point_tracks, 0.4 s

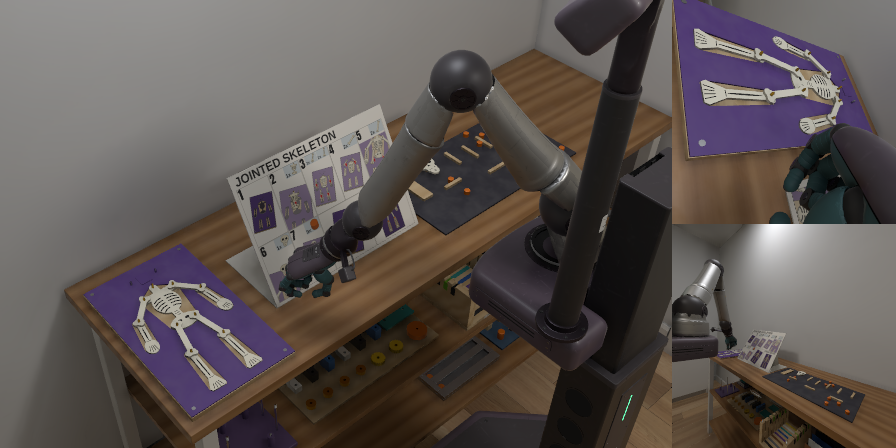R -57 147 1752, 3 69 72, -100 0 4, 9, tips 18 30 106, 18 64 108, 6 43 74, -10 41 66, -21 39 60. Base. Camera 1364, 0 -75 -66
0: (303.2, 256.3, 1.665)
1: (313.7, 295.6, 1.751)
2: (299.6, 295.6, 1.753)
3: (0.018, 0.030, 0.106)
4: (0.018, 0.064, 0.108)
5: (0.006, 0.043, 0.074)
6: (-0.010, 0.041, 0.066)
7: (-0.021, 0.039, 0.060)
base: (0.000, 0.000, 0.000)

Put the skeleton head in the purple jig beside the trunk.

0: (336.6, 232.3, 1.716)
1: (345.4, 276.1, 1.793)
2: (332.6, 272.6, 1.802)
4: (0.017, 0.064, 0.108)
5: (0.006, 0.044, 0.074)
7: (-0.022, 0.040, 0.059)
